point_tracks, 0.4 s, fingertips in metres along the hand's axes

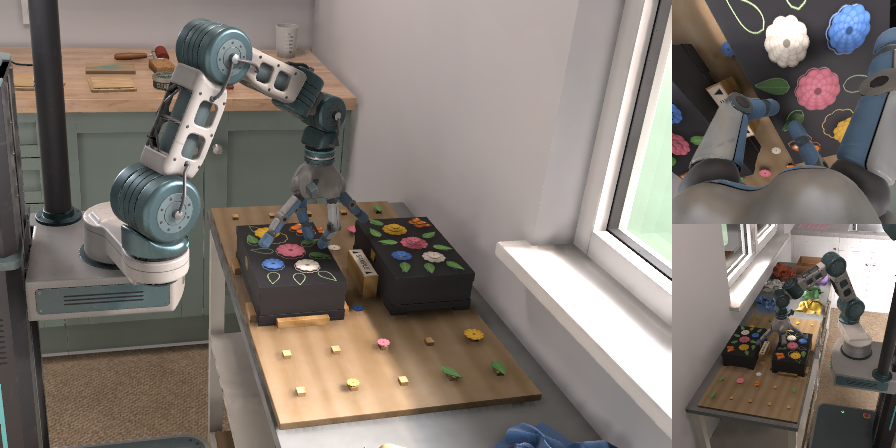R -41 25 1659, -5 92 38, -62 -33 71, 25, tips 0 -22 158, 123 0 138, 0 22 157, -124 0 138. Base. Camera 837, 7 -91 -42
0: (317.5, 179.5, 1.613)
1: (321.5, 239.2, 1.644)
2: (308.3, 231.7, 1.675)
3 thumb: (0.000, -0.022, 0.158)
4 index: (0.123, 0.000, 0.138)
5 middle: (0.000, 0.022, 0.157)
6 ring: (-0.124, 0.000, 0.138)
base: (0.000, 0.000, 0.000)

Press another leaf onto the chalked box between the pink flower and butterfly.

0: (317.3, 182.2, 1.616)
1: (321.4, 241.8, 1.646)
2: (308.2, 234.2, 1.678)
4 index: (0.124, 0.000, 0.138)
5 middle: (0.000, 0.022, 0.158)
